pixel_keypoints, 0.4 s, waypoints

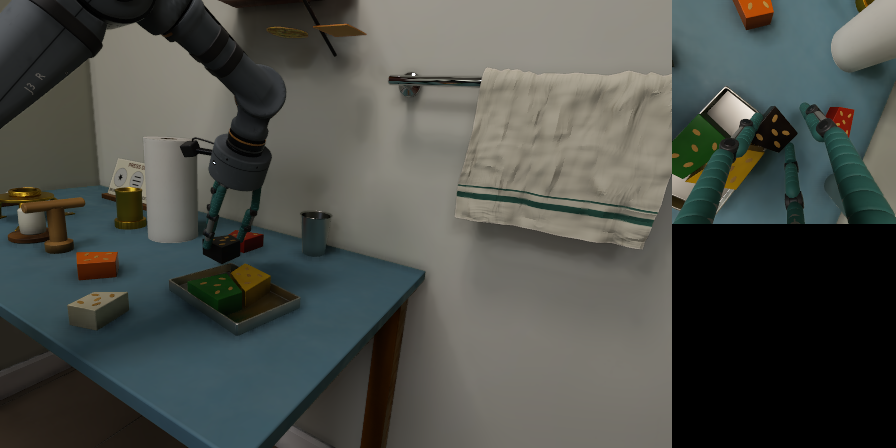R -234 17 748, -38 76 53, -61 -63 48, 67. Camera 324, 8 -96 -26

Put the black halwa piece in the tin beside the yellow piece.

R406446480399539480376500466
